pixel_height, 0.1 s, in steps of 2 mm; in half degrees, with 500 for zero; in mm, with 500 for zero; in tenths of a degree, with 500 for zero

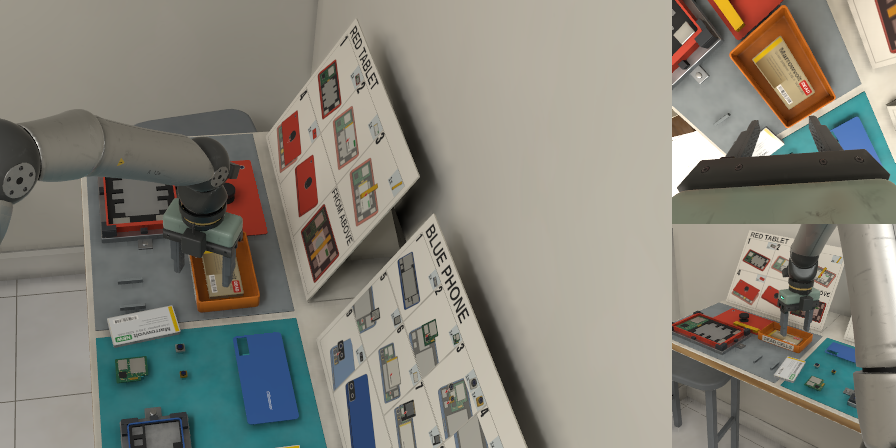R -98 1171 1076, 1 100 1, 95 0 -30, 70. Base. Camera 2106, 7 70 71, 100 -9 0

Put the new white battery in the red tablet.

R188277467500534501500 B500500500
